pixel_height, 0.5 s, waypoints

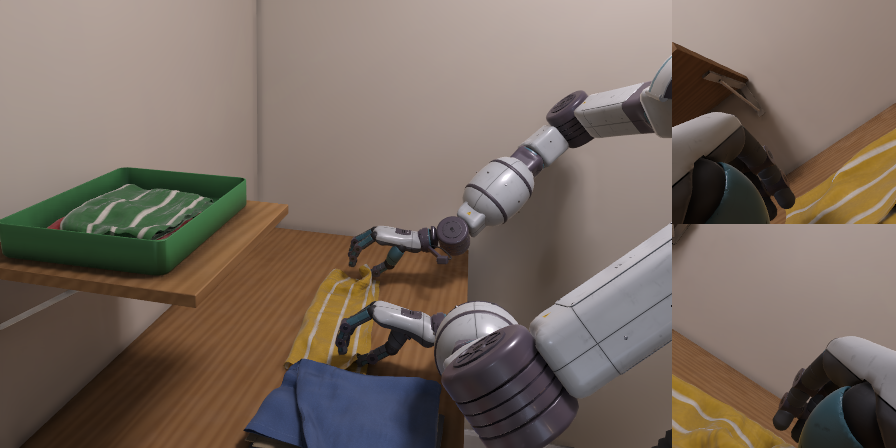R 93 618 1418, -61 78 11, -77 -62 13, 30, tips 21 33 153, 30 84 154, 6 83 154. L 63 629 1019, -65 76 7, 75 65 -13, 26, tips 21 -34 153, 30 -81 154, 6 -81 155. Base. Camera 669, 1 33 94, 100 -4 0

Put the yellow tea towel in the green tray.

R388260075500499500501t500499500i500501500m500500500 L389345065500500500501t500500500i500500500m500500500 B500500500
